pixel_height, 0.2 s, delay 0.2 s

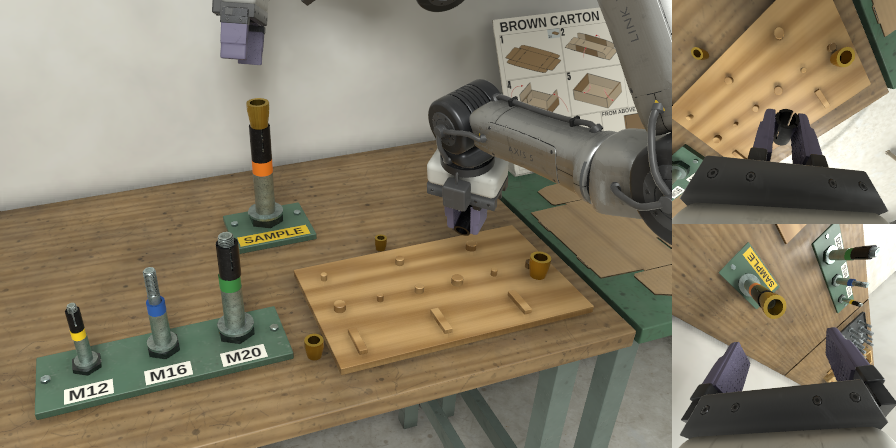R -149 371 1057, -9 91 -41, -11 -41 -90, 94. L 179 527 827, 12 97 21, 87 0 -50, 23. Base. Camera 672, 0 55 84, 100 1 0

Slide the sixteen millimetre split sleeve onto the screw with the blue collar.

R241053301 L425209167519472492494
